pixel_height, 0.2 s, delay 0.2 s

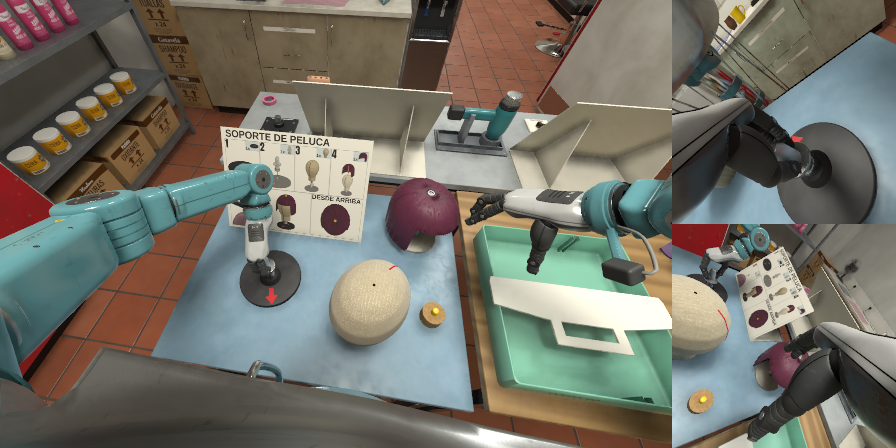R 276 385 244, 0 100 0, -57 0 82, 96, tips 15 -12 123, 21 106 124, 4 106 125. L -185 622 329, 0 100 1, -11 -1 99, 17, tips 14 -30 124, 21 -62 126, 3 -62 125. Base. Head 10 54. Camera 711, 0 81 59, 100 0 0

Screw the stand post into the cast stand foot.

R500241326500500500500t500500500 L262262090499552501499t501501500i500499500m500499500
